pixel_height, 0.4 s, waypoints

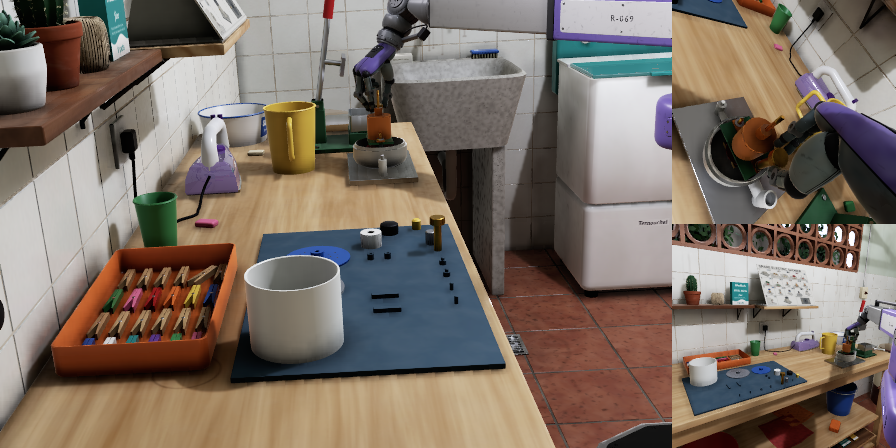R 74 366 1940, 6 100 4, -86 7 -50, 23, tips 15 28 122, 24 66 123, 6 66 123, -8 31 78, -18 33 69. Base. Camera 513, -2 32 95, 100 6 0

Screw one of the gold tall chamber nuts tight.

R376103148499500500481t500506500i500492499m500495500l500500502 B500500500
